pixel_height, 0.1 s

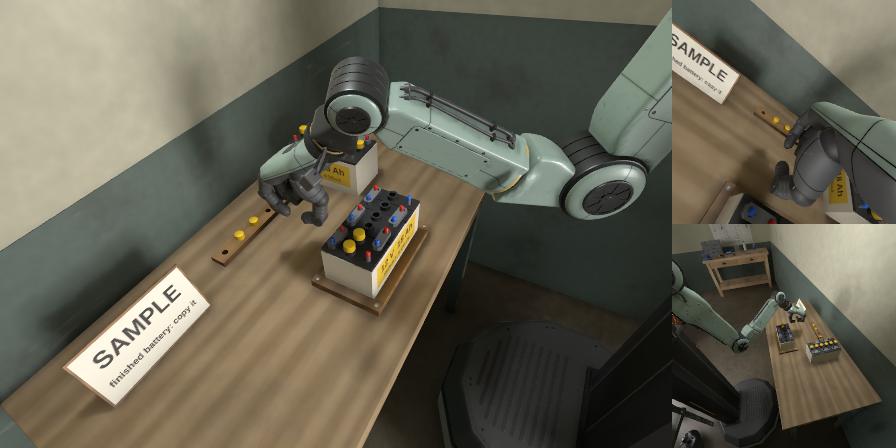R -105 431 460, 1 100 -1, -85 1 53, 13, tips 22 34 129, 23 78 130, 8 53 89, -13 49 79. Base. Camera 539, -6 70 71, 100 9 0

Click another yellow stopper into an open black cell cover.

R271219084501499501501t500500500i500499500m500500500r500500500 B500500500
